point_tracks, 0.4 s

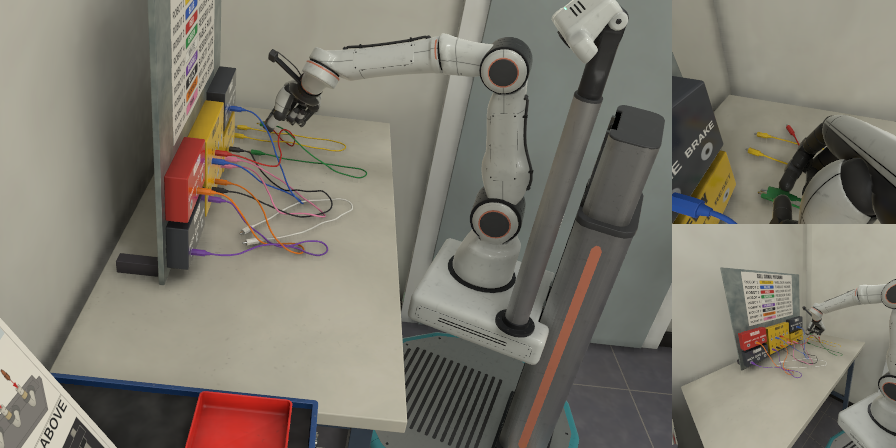R -181 -255 1844, -59 69 42, 11 -44 89, 0, tips 24 51 155, 26 79 157, 9 62 92, -14 59 82, -31 58 74. Base. Camera 918, 11 -83 -55
0: (292.1, 91.2, 1.793)
1: (265.7, 127.5, 1.835)
2: (267.2, 125.1, 1.852)
3: (0.024, 0.051, 0.155)
4: (0.026, 0.079, 0.157)
5: (0.009, 0.062, 0.092)
6: (-0.014, 0.059, 0.082)
7: (-0.031, 0.058, 0.074)
base: (0.000, 0.000, 0.000)

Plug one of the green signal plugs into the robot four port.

0: (290.1, 67.6, 1.714)
1: (262.6, 107.7, 1.743)
2: (264.0, 106.3, 1.761)
3: (0.026, 0.066, 0.148)
4: (0.029, 0.065, 0.149)
5: (0.009, 0.064, 0.089)
6: (-0.015, 0.061, 0.080)
7: (-0.030, 0.059, 0.072)
